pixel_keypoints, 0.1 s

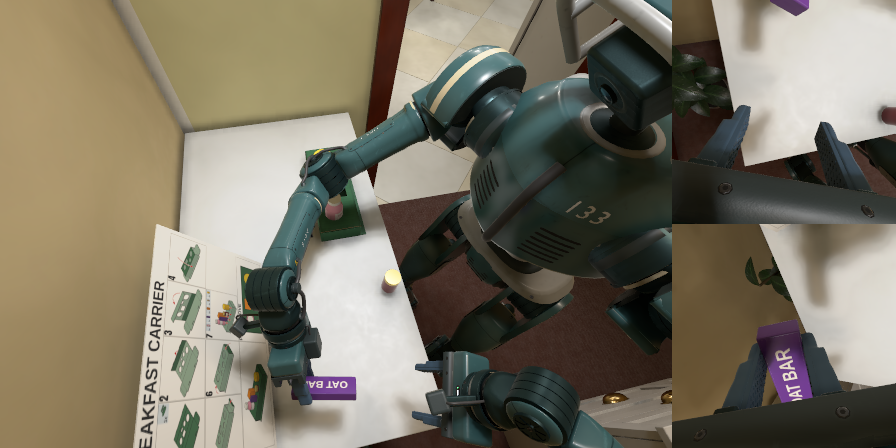R -51 280 537, 20 89 41, 2 -42 91, 33. L 146 282 525, -41 38 83, 19 -85 49, 62. Base. Camera 791, 1 -50 -86

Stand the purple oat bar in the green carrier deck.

R451663500468757508471723493 L641756499 B488505499
